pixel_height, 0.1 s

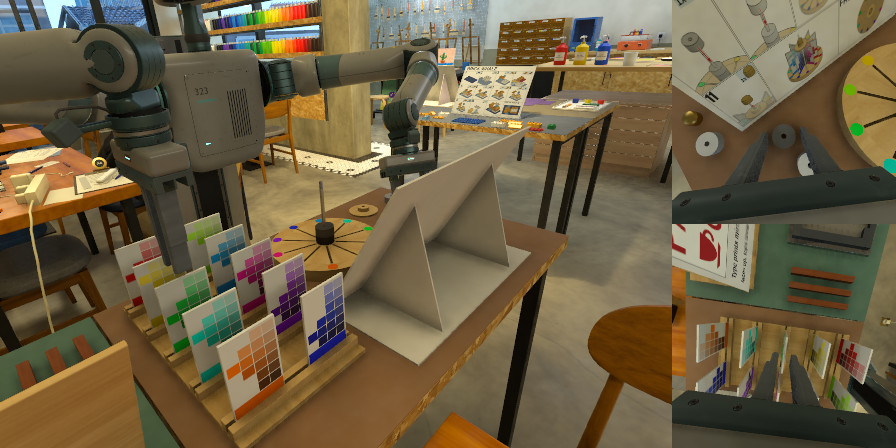R -240 263 468, -1 100 0, -71 -1 71, 21. L 171 410 851, 10 93 -36, -97 0 -26, 58. Base. Camera 431, -2 43 90, 100 6 0

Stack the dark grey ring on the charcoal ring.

R175258168 L414222021500500500460 B500500500
